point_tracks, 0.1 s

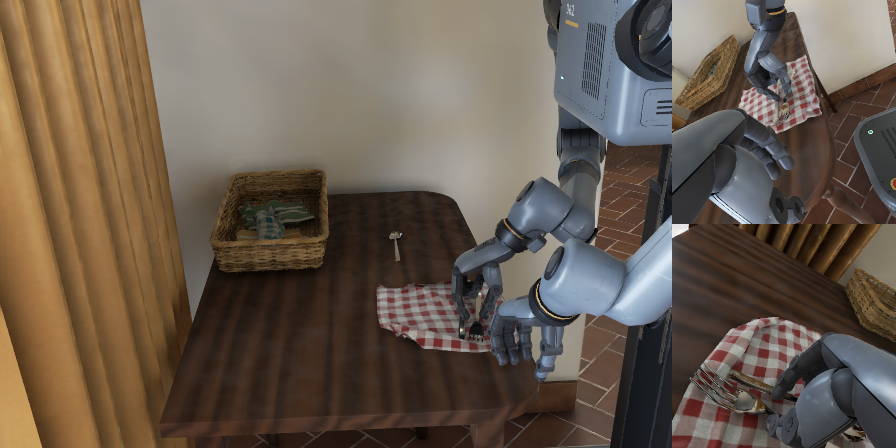R 244 152 1190, 4 96 28, -96 -4 29, 5, tips 17 31 123, 25 62 125, 6 44 75, -13 40 67. L 277 195 965, 5 91 41, 33 37 -87, 29, tips 17 -24 123, 26 -70 125, 6 -70 124, -15 -70 121. Base. Camera 648, -4 -92 -40
0: (475.3, 244.6, 1.156)
1: (481.5, 310.1, 1.186)
2: (466.8, 308.9, 1.194)
3: (0.017, 0.031, 0.123)
4: (0.025, 0.062, 0.125)
5: (0.006, 0.044, 0.075)
6: (-0.013, 0.040, 0.067)
10: (535.7, 286.4, 0.916)
11: (540.3, 369.8, 0.943)
12: (520.1, 351.0, 0.986)
13: (0.017, -0.024, 0.123)
14: (0.026, -0.070, 0.125)
15: (0.006, -0.070, 0.124)
16: (-0.015, -0.070, 0.121)
base: (0.000, 0.000, 0.000)

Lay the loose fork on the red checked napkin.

0: (477.3, 243.8, 1.153)
1: (482.4, 308.7, 1.187)
2: (467.8, 307.1, 1.195)
5: (0.006, 0.044, 0.074)
10: (535.7, 286.4, 0.916)
11: (540.2, 369.7, 0.944)
12: (520.2, 351.0, 0.986)
14: (0.025, -0.070, 0.125)
16: (-0.014, -0.070, 0.121)
